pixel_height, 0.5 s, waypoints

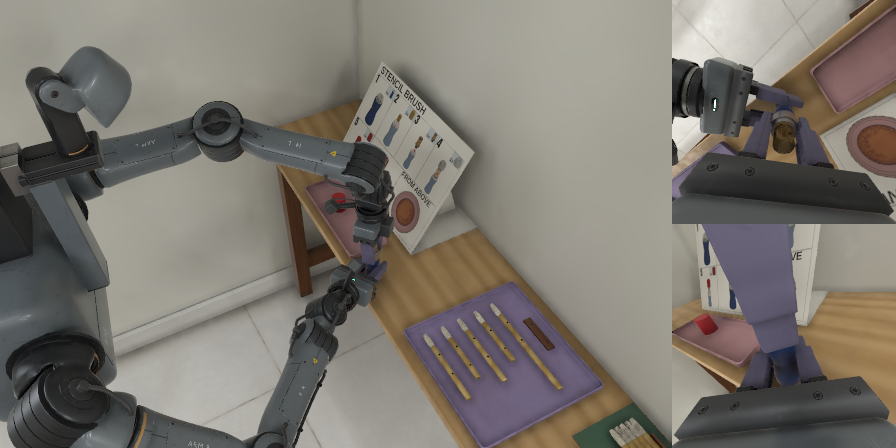R 28 1122 926, 52 26 82, 84 0 -54, 33. L 23 1066 917, 0 100 0, 39 0 92, 35. Base. Camera 1160, -4 73 69, 100 6 0

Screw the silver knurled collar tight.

R373264037500500500467 L371251093499539500466 B500500500
